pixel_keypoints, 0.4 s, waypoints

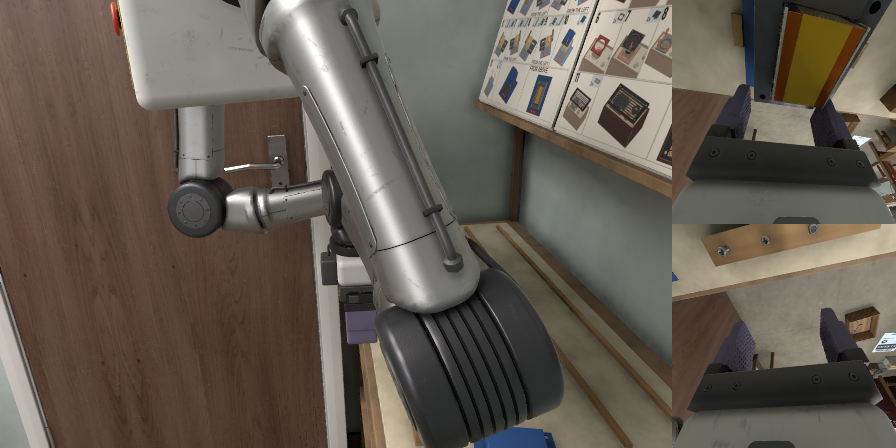R 33 126 703, 5 94 35, 2 34 -94, 77. L 91 95 944, 5 94 35, 2 35 -94, 71. Base. Camera 489, -5 -94 -34

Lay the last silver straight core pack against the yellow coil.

L542449507545550527541534487 B500500500
